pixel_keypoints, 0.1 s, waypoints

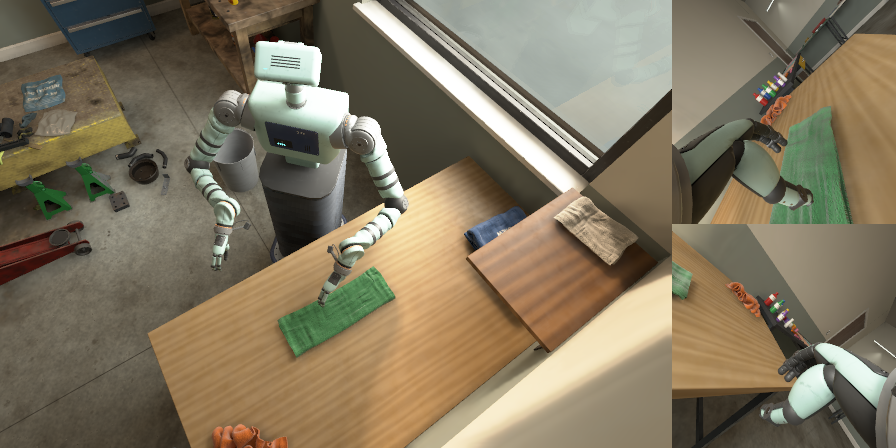R -422 146 1325, -11 77 63, -22 60 -77, 43, tips 13 12 105, 18 67 105, 3 67 105. L -34 258 1287, -16 68 71, 49 -57 66, 62, tips 12 -2 105, 18 -77 105, 3 -77 105. Base. Camera 1342, 3 -48 -88

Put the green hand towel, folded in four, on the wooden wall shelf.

R383521501390547503381568497t500500500m500500500 L496582497498595501484621499t500502500i500498500m500499500 B500500500
